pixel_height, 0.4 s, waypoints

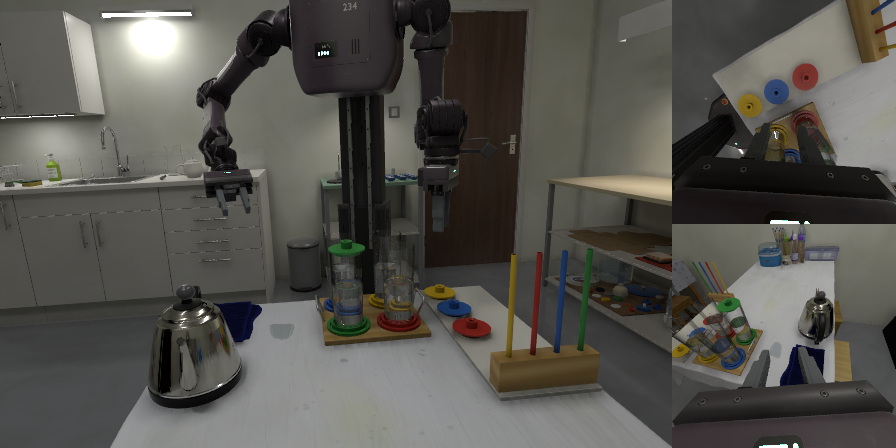R -237 156 903, 34 53 -78, -92 0 -39, 40. L 207 186 795, 0 100 -1, -45 -1 -89, 38. Base. Camera 395, -1 22 98, 100 4 0

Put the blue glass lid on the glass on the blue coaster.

R235208239500500500500 L454255135500500499500 B501500500
